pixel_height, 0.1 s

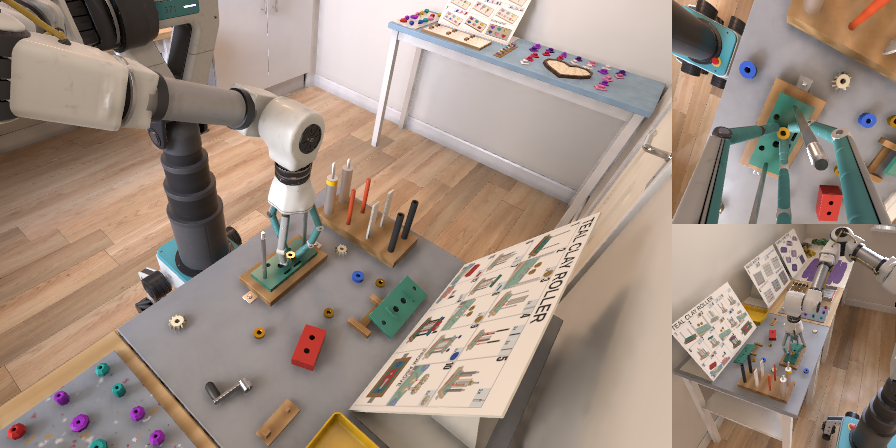R -36 599 524, 0 100 0, 72 0 -70, 16, tips 0 -14 199, 12 6 199, -12 7 200. Base. Camera 637, 7 69 72, 100 -10 0

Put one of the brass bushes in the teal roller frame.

R290252042500500500485t500505498i496497499m504496499 B500500500
